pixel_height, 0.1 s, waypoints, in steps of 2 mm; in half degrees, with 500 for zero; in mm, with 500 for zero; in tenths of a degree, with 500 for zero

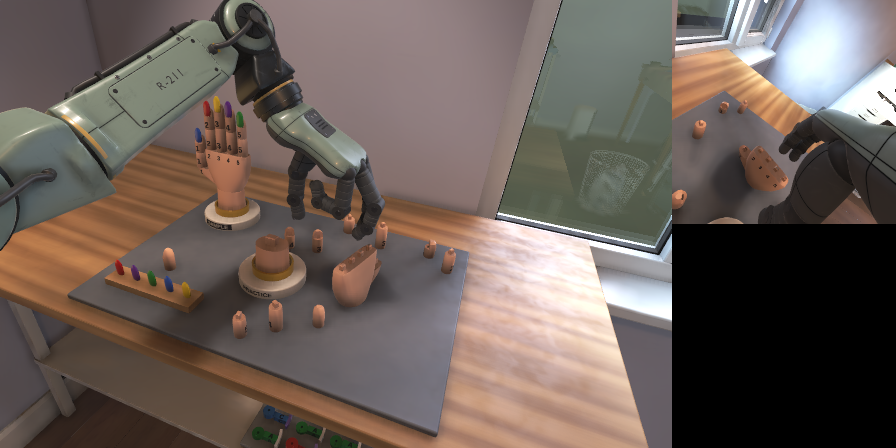R 8 296 509, 0 100 1, 94 1 -34, 78, tips 20 8 149, 30 105 150, 8 105 150, -14 48 80. Base. Camera 1206, 3 52 85, 100 -6 0

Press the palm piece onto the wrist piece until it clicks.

R343224451499518500501t500499500i500500500m500500500r500500500
